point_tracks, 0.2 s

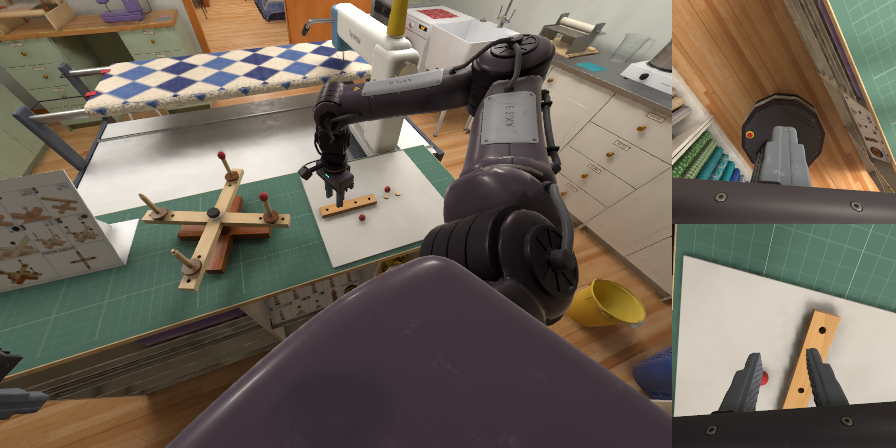R -5 -78 690, 0 59 81, -63 -63 46, 40. L -420 244 307, 0 58 81, 27 -78 56, 0. Base. Head -44 54. Camera 656, 0 -58 -81
0: (333.4, 166.8, 0.592)
1: (339.6, 203.3, 0.676)
2: (327.6, 192.0, 0.703)
10: (-113.8, 409.6, 0.209)
11: (35.9, 392.6, 0.312)
12: (20.7, 410.6, 0.301)
base: (0.000, 0.000, 0.000)
head: (-0.764, 0.943)

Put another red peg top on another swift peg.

0: (350.3, 173.4, 0.624)
1: (354.5, 207.5, 0.708)
2: (342.4, 196.6, 0.735)
10: (-114.2, 409.7, 0.209)
11: (35.8, 392.6, 0.312)
12: (20.6, 410.6, 0.301)
